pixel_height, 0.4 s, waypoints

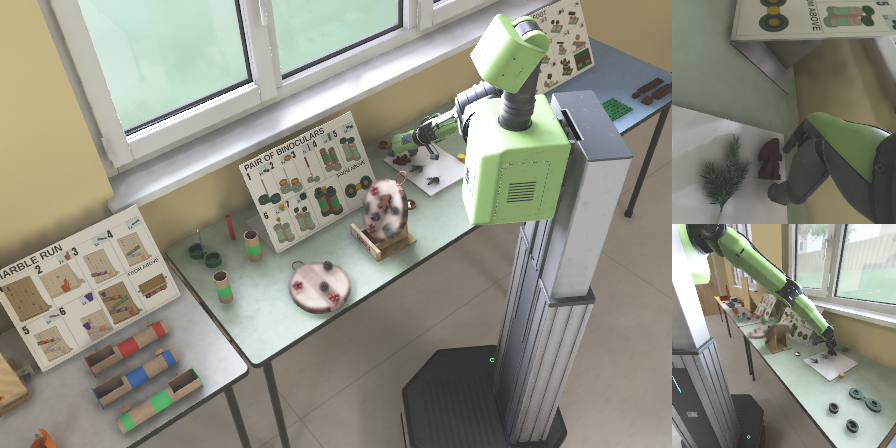R 151 1449 1807, 4 85 53, -100 1 6, 33, tips 15 14 124, 15 80 125, 7 45 72, -10 41 64. Base. Camera 1480, -4 70 71, 100 6 0

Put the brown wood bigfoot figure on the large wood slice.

R400151047495508498504t500497500i500502500m500499502r500499502 B500500500
